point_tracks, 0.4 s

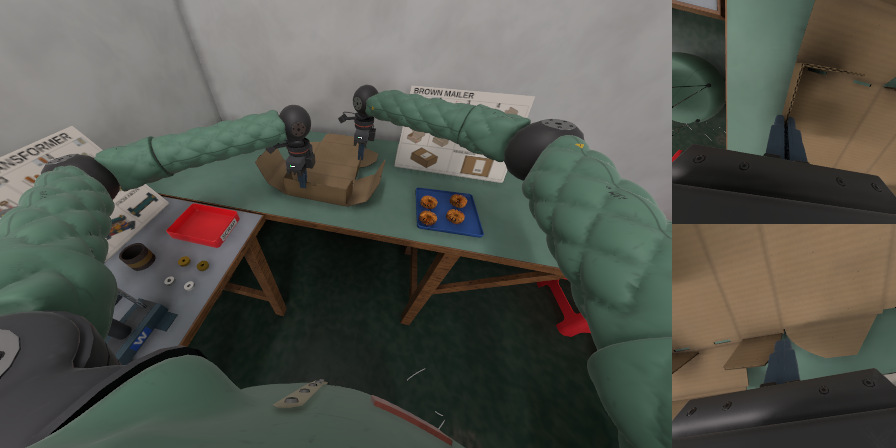R 99 -269 893, 0 66 75, 25 -73 64, 0. L -111 -139 767, 0 66 75, 27 -73 63, 2. Base. Camera 551, 0 -67 -75
0: (362.6, 125.7, 0.804)
1: (359.3, 156.8, 0.887)
2: (360.2, 154.1, 0.900)
10: (298.1, 151.0, 0.677)
11: (303.7, 180.5, 0.774)
12: (301.3, 184.5, 0.760)
base: (0.000, 0.000, 0.000)

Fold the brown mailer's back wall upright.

0: (361.3, 122.8, 0.762)
1: (357.9, 155.8, 0.845)
2: (358.9, 153.0, 0.858)
10: (298.2, 151.8, 0.681)
11: (303.5, 181.5, 0.777)
12: (301.5, 185.1, 0.764)
base: (0.000, 0.000, -0.001)
